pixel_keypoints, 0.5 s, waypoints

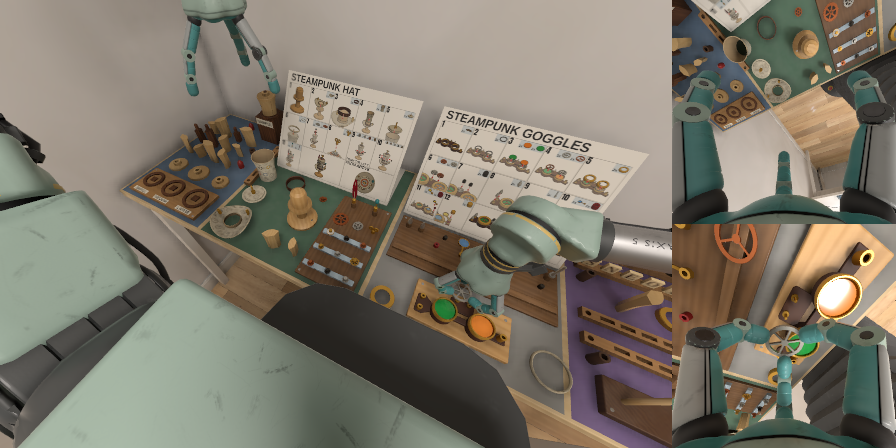R 272 147 529, 0 59 81, -50 70 -51, 37, tips 0 -26 132, 24 13 133, -23 14 132. L -184 -276 456, 0 60 80, 90 36 -27, 142, tips 0 82 147, 71 -41 147, -71 -41 147. Base. Head 26 53. Camera 1385, 0 -59 -80

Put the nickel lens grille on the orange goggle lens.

R685617434651633440647660452t500505498i492497496m507496496 L375150497437292498369267498 B500500500
